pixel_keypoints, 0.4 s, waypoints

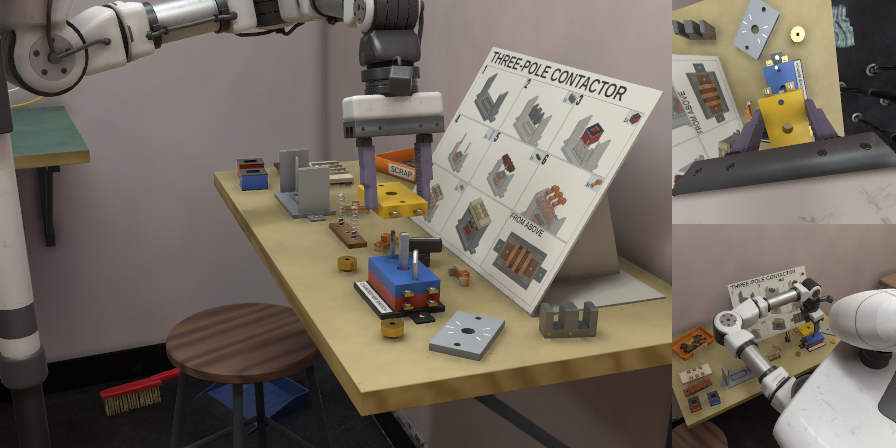R 74 -32 1028, 6 99 9, -96 9 -28, 56. Base. Camera 424, 0 -95 -32

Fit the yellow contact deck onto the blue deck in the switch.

R567336463599488463546496465 B500500500
